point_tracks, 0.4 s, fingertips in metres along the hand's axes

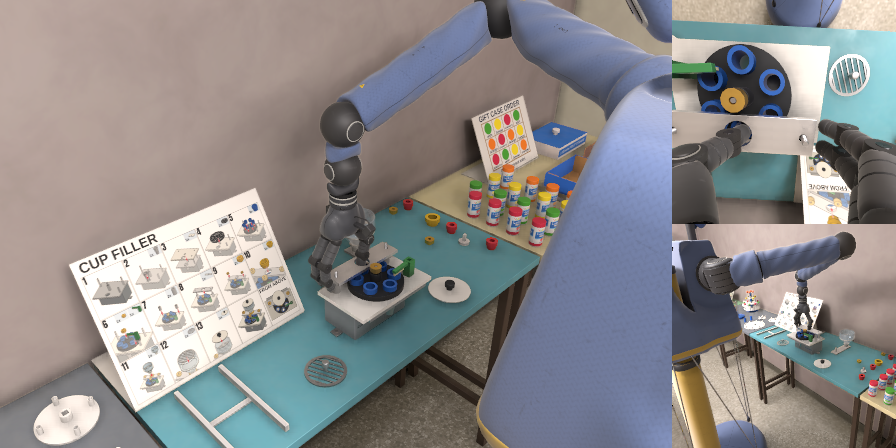R 18 106 1386, 1 84 54, -73 38 -57, 88, tips 0 -56 177, 15 54 178, -15 54 178. Base. Camera 961, -1 -86 -52
0: (342.4, 225.2, 1.322)
1: (359.4, 259.7, 1.417)
2: (325.3, 279.5, 1.356)
3 thumb: (0.000, -0.056, 0.177)
4 index: (0.015, 0.054, 0.178)
5 middle: (-0.015, 0.054, 0.178)
base: (0.000, 0.000, 0.000)

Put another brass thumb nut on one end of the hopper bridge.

0: (346.0, 209.4, 1.315)
1: (359.7, 246.5, 1.406)
2: (332.0, 262.9, 1.353)
3 thumb: (0.000, -0.045, 0.177)
4 index: (0.015, 0.044, 0.178)
5 middle: (-0.015, 0.044, 0.178)
